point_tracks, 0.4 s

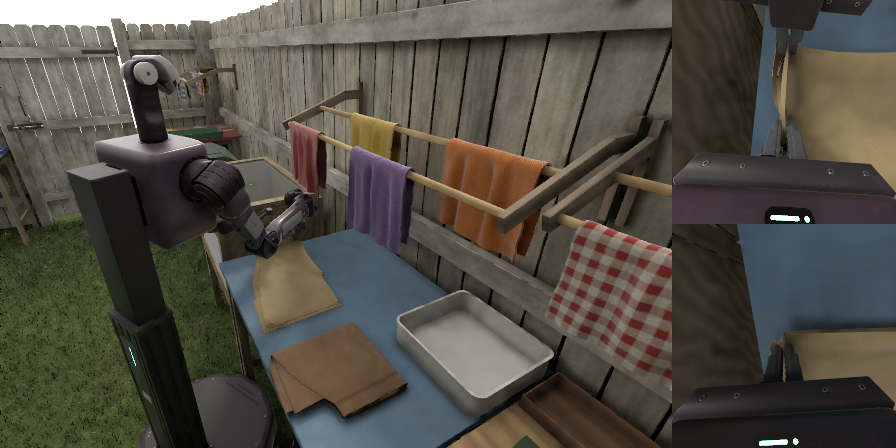R -177 57 1558, -5 78 63, 46 57 -68, 4. L -285 87 1505, 35 59 73, 46 57 -68, 7. Base. Camera 811, -1 -90 -44
0: (294.2, 214.4, 1.483)
1: (293.8, 234.4, 1.566)
2: (295.9, 237.6, 1.551)
10: (253.7, 227.1, 1.418)
11: (269.2, 245.4, 1.496)
12: (267.1, 241.5, 1.515)
base: (0.000, 0.000, 0.000)

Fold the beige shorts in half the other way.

0: (295.9, 214.7, 1.451)
1: (294.5, 231.4, 1.547)
2: (296.3, 234.8, 1.536)
10: (254.0, 227.7, 1.387)
11: (269.1, 242.8, 1.480)
12: (267.2, 238.5, 1.493)
